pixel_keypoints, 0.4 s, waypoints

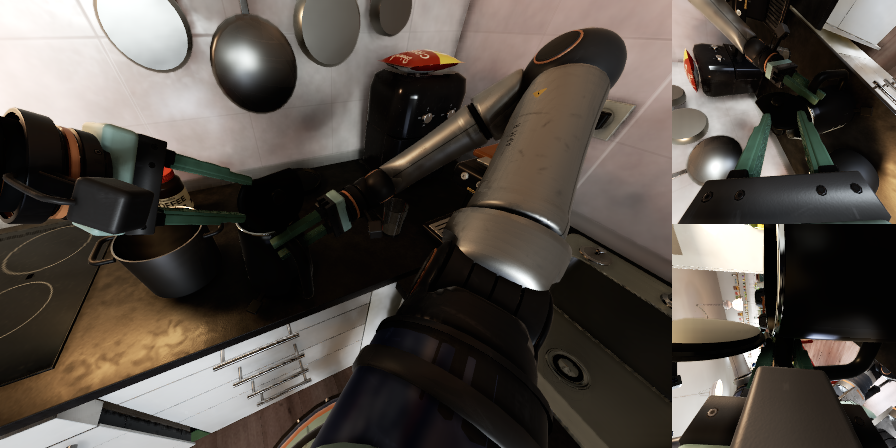R -98 42 407, -82 52 -23, 23 67 71, 24. L -128 -33 291, 41 1 91, -20 98 8, 38. Camera 480, 0 -74 -67

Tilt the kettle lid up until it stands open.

R499483499443528523448538481 L166457265350512360357442360
